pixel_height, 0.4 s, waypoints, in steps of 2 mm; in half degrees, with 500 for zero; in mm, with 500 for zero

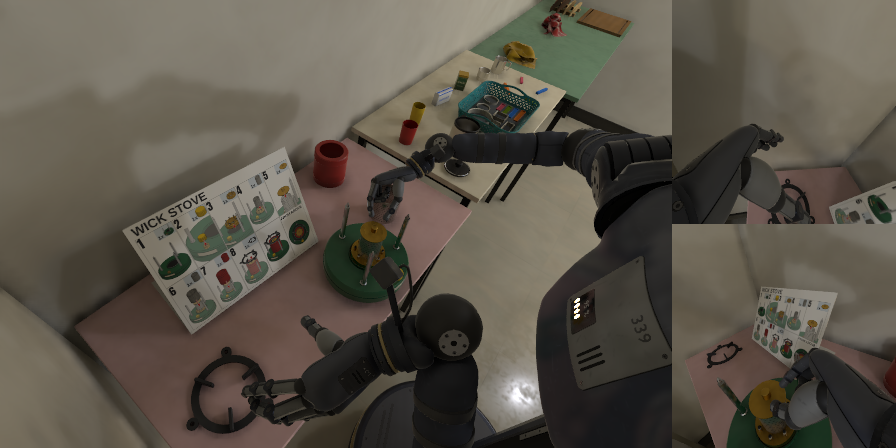R 174 664 589, -18 71 -68, -97 -2 23, 11, tips 16 29 125, 15 65 126, 7 45 65, -10 42 58, -21 41 52. L -26 487 165, -64 64 42, 54 0 84, 96, tips 15 12 123, 21 -106 124, 4 -106 125, -13 -107 122, -28 -104 102. Camera 1621, 7 77 63, 100 -10 0

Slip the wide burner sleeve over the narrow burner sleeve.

R390193456505537497506t499495500i500504500m500498508r500499507l500499506 L281355567500500500500
